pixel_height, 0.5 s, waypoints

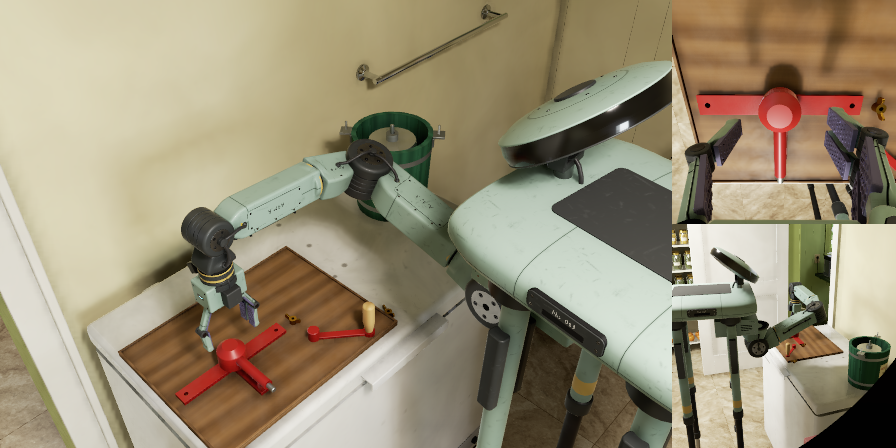R -247 965 897, 1 100 0, 72 -1 70, 87. Base. Camera 1067, -3 62 78, 100 4 0

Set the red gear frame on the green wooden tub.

R231352038500500501500 B500500500
